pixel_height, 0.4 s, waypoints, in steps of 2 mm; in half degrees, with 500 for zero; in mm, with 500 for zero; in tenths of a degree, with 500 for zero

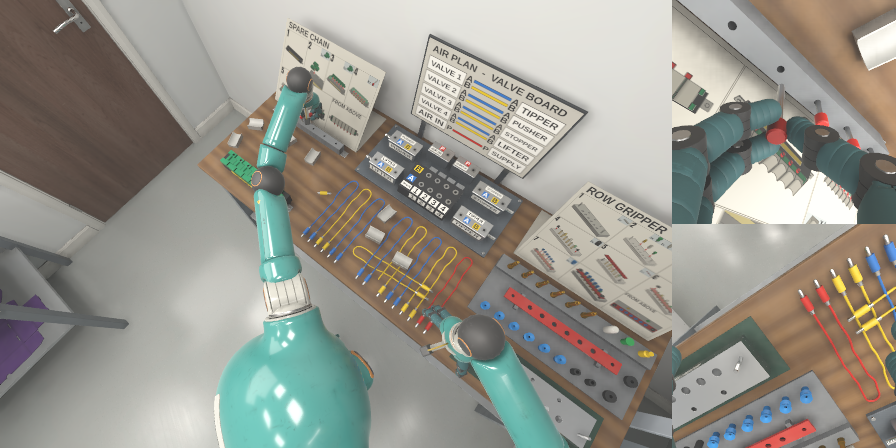R 208 817 20, 0 100 0, -35 0 94, 126, tips 0 -75 146, 12 74 147, -12 74 147. L -146 923 773, -2 96 29, -100 0 -5, 2, tips 0 9 145, 12 -10 147, -12 -10 147. Base. Camera 1905, -5 93 36, 100 6 0

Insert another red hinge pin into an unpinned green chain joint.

R444339544 L299121496513546503498t500493497i500507497m500505498 B500500500
